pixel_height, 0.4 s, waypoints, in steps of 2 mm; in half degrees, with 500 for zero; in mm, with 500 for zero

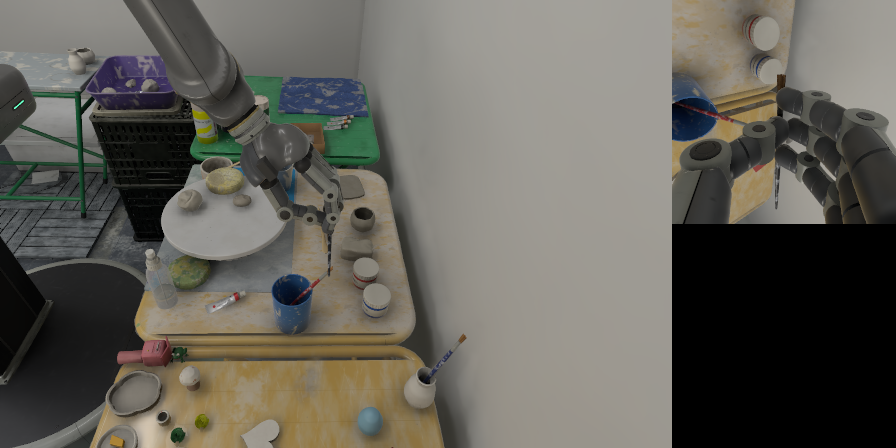R 8 450 510, 62 77 -14, 79 -61 9, 0, tips 0 -7 174, 30 2 176, 0 11 178, -30 2 175. Camera 1254, 4 68 73, 100 -6 0

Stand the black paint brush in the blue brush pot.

R325219407530535480501t500518490i500493496m500486494r500494497
